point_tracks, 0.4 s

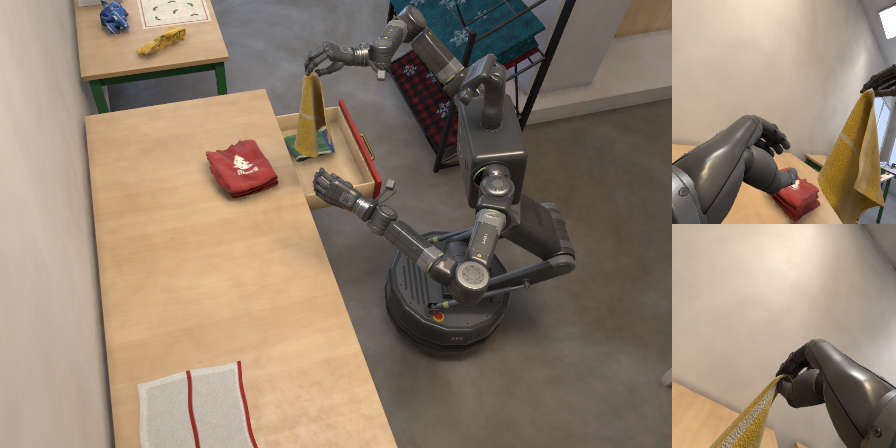R -74 -445 1788, -82 50 28, -51 -40 -76, 0, tips 16 45 122, 20 57 125, 4 55 124, -12 52 122, -27 54 109. L -25 -148 1811, -44 -54 72, 76 20 61, 30, tips 15 -24 124, 21 -69 125, 4 -69 125, -13 -70 122, -28 -72 109. Base. Camera 2383, 6 -62 -78
0: (343.5, 48.7, 1.755)
1: (311.9, 74.4, 1.796)
2: (308.3, 70.4, 1.781)
3: (0.016, 0.045, 0.122)
4: (0.020, 0.057, 0.125)
5: (0.004, 0.055, 0.124)
6: (-0.012, 0.052, 0.122)
7: (-0.027, 0.054, 0.109)
10: (344.8, 193.7, 1.725)
11: (333.1, 175.4, 1.826)
12: (320.2, 171.3, 1.796)
13: (0.015, -0.024, 0.124)
14: (0.021, -0.069, 0.125)
15: (0.004, -0.069, 0.125)
16: (-0.013, -0.070, 0.122)
17: (-0.028, -0.072, 0.109)
base: (0.000, 0.000, 0.000)

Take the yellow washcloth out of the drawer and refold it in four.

0: (344.1, 47.1, 1.749)
1: (311.8, 71.6, 1.793)
2: (308.1, 67.3, 1.777)
3: (0.017, 0.058, 0.116)
4: (0.020, 0.046, 0.121)
5: (0.004, 0.053, 0.123)
6: (-0.012, 0.053, 0.122)
7: (-0.027, 0.055, 0.109)
10: (349.0, 194.1, 1.761)
11: (336.0, 172.1, 1.852)
12: (322.9, 172.2, 1.826)
13: (0.015, -0.026, 0.124)
14: (0.021, -0.068, 0.125)
15: (0.004, -0.068, 0.125)
16: (-0.013, -0.069, 0.122)
17: (-0.028, -0.071, 0.109)
